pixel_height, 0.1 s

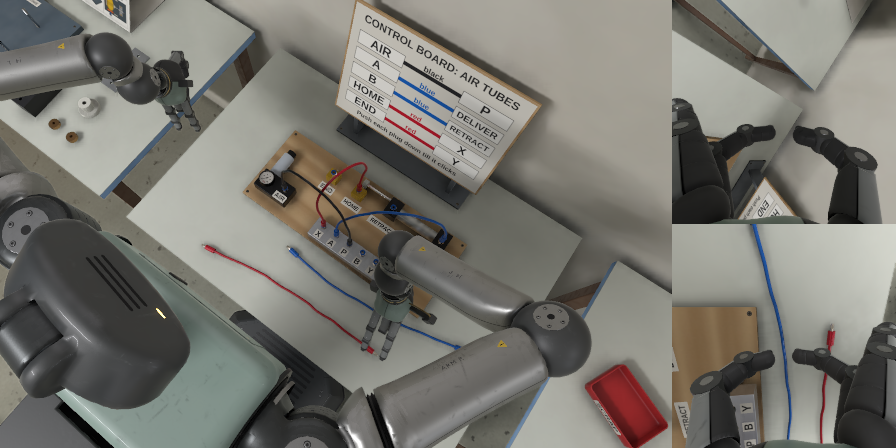R 124 1104 128, 11 97 -21, -53 -12 -84, 18, tips 0 -19 129, 23 99 132, 0 16 131, -23 102 129. L -357 937 642, 7 82 57, 4 -57 82, 18, tips 0 19 129, 23 -100 131, 0 -16 130, -23 -102 129. Base. Camera 1182, -1 95 30, 100 1 0

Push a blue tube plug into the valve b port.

R421325081496503490501t500499500i500503497m500500500r500500500 L186082244500500500501t500500499i500497497m500499500r500500500 B500500500
